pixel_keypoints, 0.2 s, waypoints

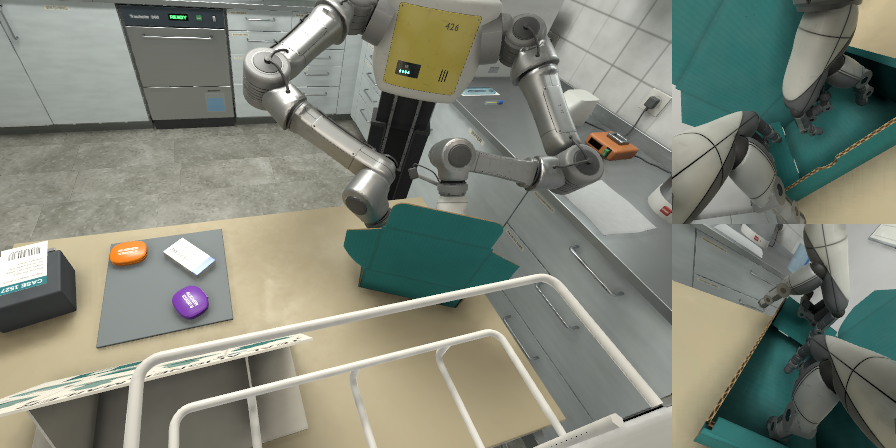R 143 98 862, -12 69 72, 96 27 -11, 45, tips 12 9 133, 16 94 134, 7 47 80, -11 44 71. L 257 64 854, 11 65 75, 9 -76 64, 73, tips 9 10 133, 17 -111 135, 7 -47 80, -11 -43 71. Base. Camera 686, 12 -69 -72

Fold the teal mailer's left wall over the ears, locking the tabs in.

R567518518541558516568571516t501504501i499507500m500500499r500500499 L631494488605517490614561500t500500500i500497499m500500500r500500499 B500500500
